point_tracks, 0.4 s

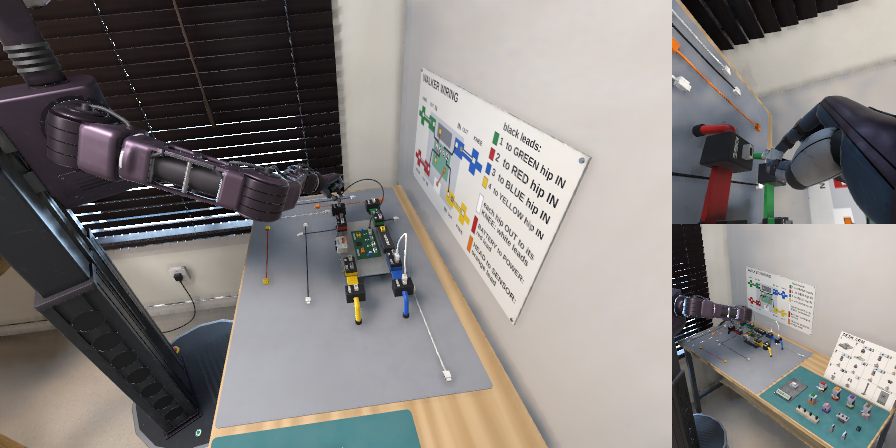R 10 -87 983, 60 60 54, 25 -77 58, 1, tips 13 30 104, 13 50 105, 5 38 52, -8 36 48, -18 35 43. Base. Camera 646, -8 -80 -60
0: (314.5, 170.4, 0.919)
1: (337.3, 198.4, 0.977)
2: (338.9, 193.7, 0.989)
3: (0.013, 0.030, 0.104)
4: (0.013, 0.050, 0.105)
5: (0.005, 0.038, 0.052)
6: (-0.008, 0.036, 0.048)
7: (-0.018, 0.035, 0.043)
base: (0.000, 0.000, 0.000)

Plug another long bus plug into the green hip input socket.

0: (332.2, 175.1, 0.880)
1: (359.1, 201.0, 0.933)
2: (359.5, 196.4, 0.946)
3: (0.016, 0.049, 0.096)
4: (0.017, 0.030, 0.096)
6: (-0.008, 0.035, 0.048)
